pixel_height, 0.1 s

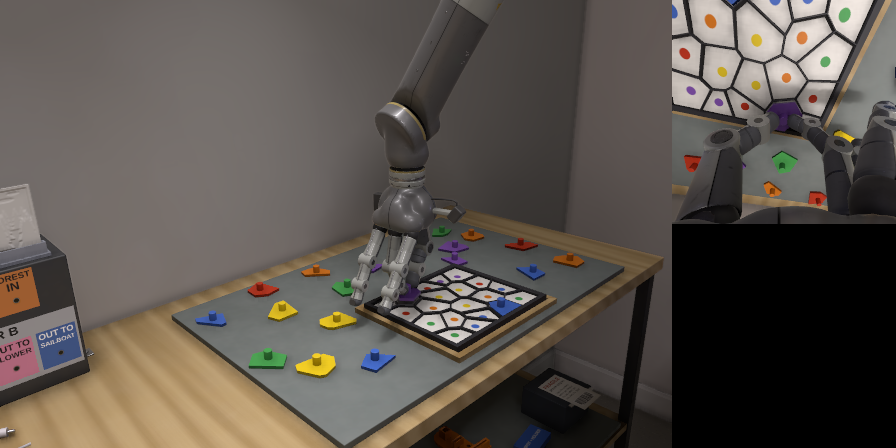R 108 425 922, 0 100 0, -62 0 -79, 10, tips 0 -19 176, 30 117 164, 0 14 178, -30 111 168. Base. Camera 487, -1 32 95, 100 4 0

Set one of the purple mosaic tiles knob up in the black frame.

R406279062500500500490t500502500i500500500m500496498r500501499 B500500500
